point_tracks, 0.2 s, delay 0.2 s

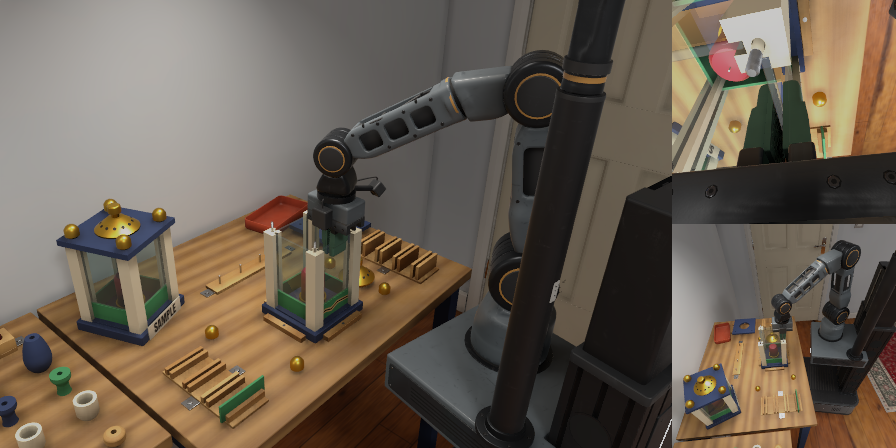R -3 41 1088, -3 88 48, 76 33 -56, 4. Base. Camera 1516, 2 -88 -48
0: (335.6, 187.0, 1.030)
1: (328.8, 242.6, 1.094)
2: (338.6, 247.2, 1.081)
base: (0.000, 0.000, 0.000)

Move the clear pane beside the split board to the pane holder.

0: (335.8, 168.4, 1.013)
1: (329.7, 226.4, 1.076)
2: (338.0, 230.1, 1.065)
